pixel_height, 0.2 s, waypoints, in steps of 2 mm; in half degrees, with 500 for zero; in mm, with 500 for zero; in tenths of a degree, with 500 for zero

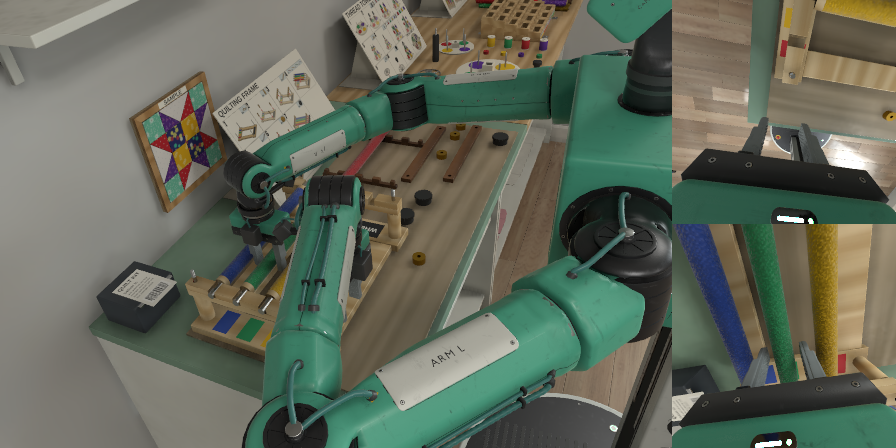R -211 737 843, 1 100 0, 90 -1 -44, 44. L -50 666 642, 0 100 0, 46 0 89, 46. Base. Camera 1677, -6 61 79, 99 10 0

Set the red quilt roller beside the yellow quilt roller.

R268258472 L347302505500500500500 B500500500
